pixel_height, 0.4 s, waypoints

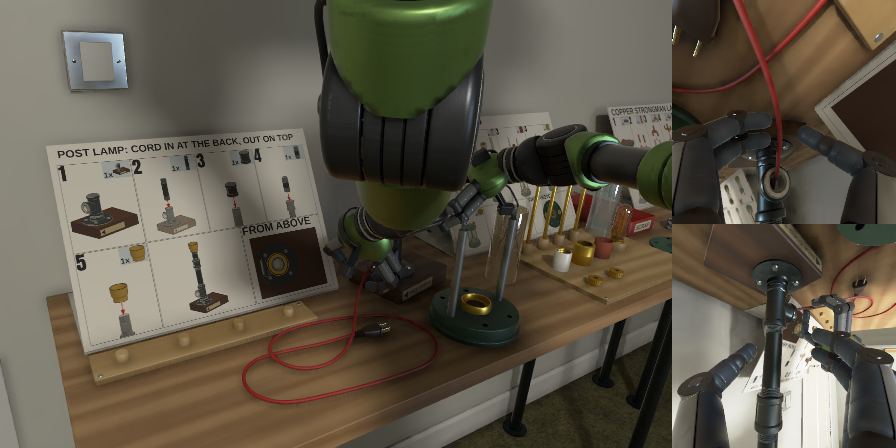R 173 293 834, -80 59 4, 4 12 -99, 60, tips 0 -39 145, 12 38 146, -12 38 147. L 65 405 781, 5 89 45, -88 -18 45, 25, tips 0 22 129, 12 -20 130, -12 -20 130. Base. Camera 451, 2 36 93, 100 -5 0

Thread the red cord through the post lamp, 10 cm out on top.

R427209158500500500501t500500500i500500500m500500500 L358282042496491501501t500501500i500500500m500499500 B500500500
